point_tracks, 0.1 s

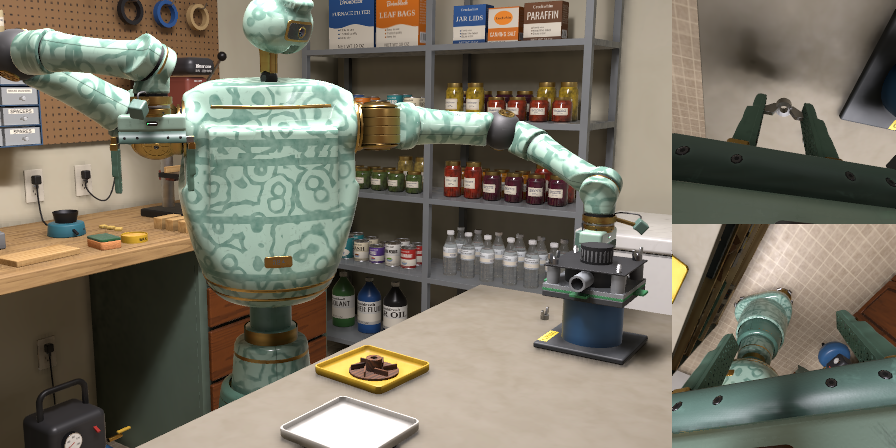R -313 -67 1297, 0 98 18, -98 4 -21, 110. L 564 129 1628, 0 98 18, -59 14 -80, 39. Base. Camera 493, 0 -98 -18
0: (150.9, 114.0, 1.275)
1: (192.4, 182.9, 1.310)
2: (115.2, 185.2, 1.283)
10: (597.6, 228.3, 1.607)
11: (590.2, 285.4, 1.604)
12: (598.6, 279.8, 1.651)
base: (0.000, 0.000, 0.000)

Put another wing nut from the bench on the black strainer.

0: (150.8, 114.1, 1.275)
1: (192.3, 183.0, 1.310)
2: (115.1, 185.4, 1.283)
10: (600.1, 203.7, 1.589)
11: (592.6, 261.2, 1.589)
12: (600.1, 256.7, 1.631)
